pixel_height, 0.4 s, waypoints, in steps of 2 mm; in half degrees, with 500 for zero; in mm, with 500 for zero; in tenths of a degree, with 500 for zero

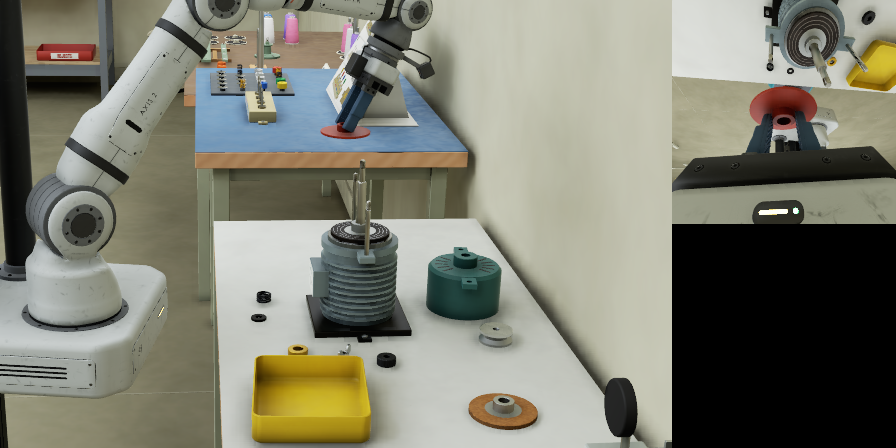R 32 464 1919, -44 89 -15, 32 0 -95, 29. Base. Camera 1531, 1 32 95, 100 -3 0

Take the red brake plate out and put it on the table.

R323137509500457500488 B500500500
